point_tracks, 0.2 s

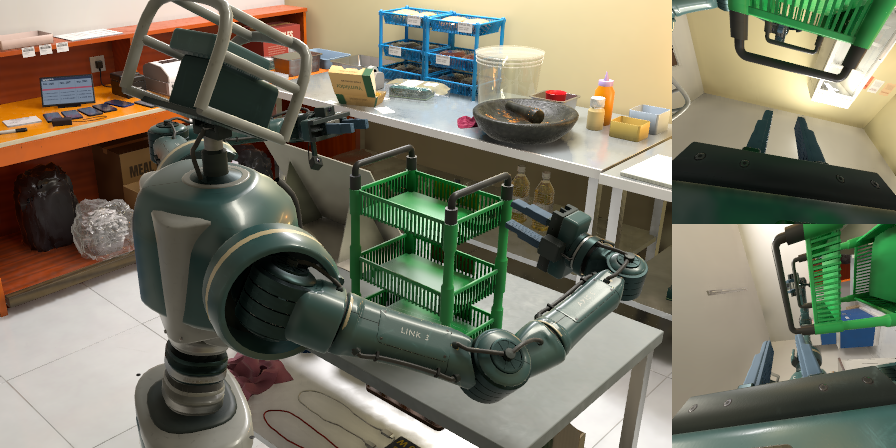R 312 -14 1317, -67 -46 59, -11 84 53, 32. L 43 -210 1635, 66 8 -74, 73 -28 62, 32. Base. Camera 1726, -1 -92 -40
0: (575.0, 248.2, 1.247)
1: (519.3, 202.1, 1.304)
2: (512.2, 227.4, 1.331)
10: (318.7, 125.6, 1.725)
11: (363.6, 122.5, 1.652)
12: (346.2, 127.5, 1.619)
base: (0.000, 0.000, 0.000)

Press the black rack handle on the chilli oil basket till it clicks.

done
